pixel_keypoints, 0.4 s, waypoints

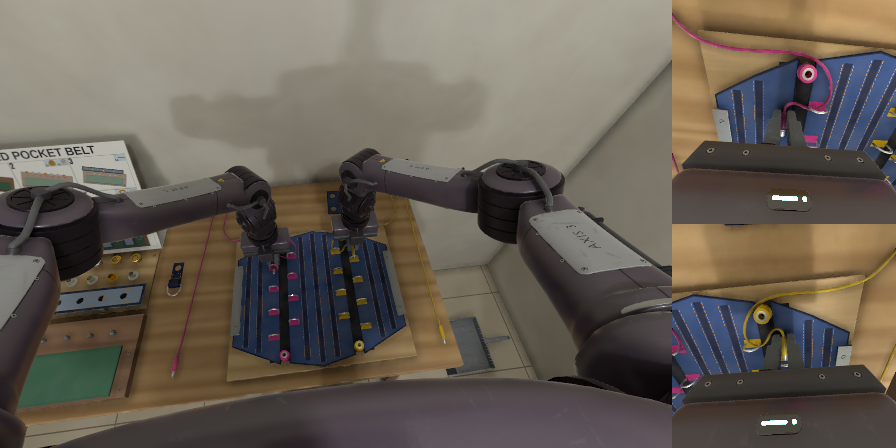R 46 59 830, 0 57 82, 99 -10 7, 8. L -167 98 803, 0 57 82, 99 -10 7, 8. Base. Camera 1591, 0 -57 -82

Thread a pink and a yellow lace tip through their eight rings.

R520504482513541484520540484 L428517499441552499433554500 B500500500
